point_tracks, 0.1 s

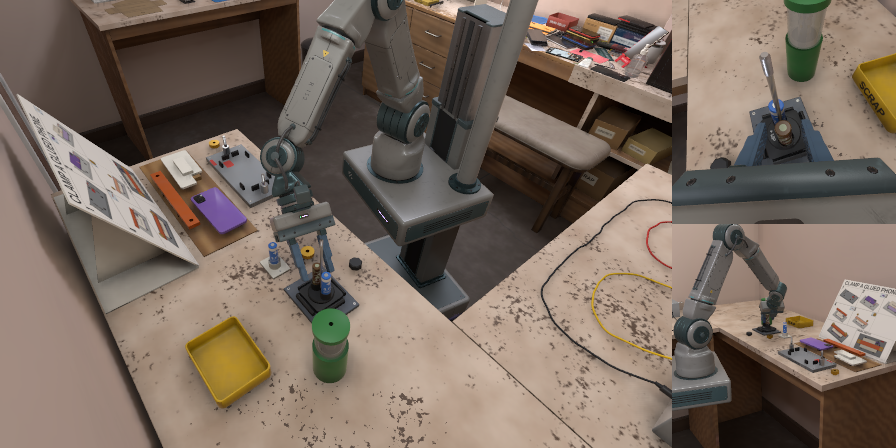R -37 89 772, 28 96 5, -90 28 -32, 42. Camera 1532, 3 -71 -70
0: (297.8, 209.2, 0.766)
1: (330.5, 264.2, 0.782)
2: (300.8, 274.6, 0.762)

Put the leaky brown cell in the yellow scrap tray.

0: (297.8, 209.3, 0.766)
1: (321.1, 267.6, 0.776)
2: (310.5, 271.3, 0.769)
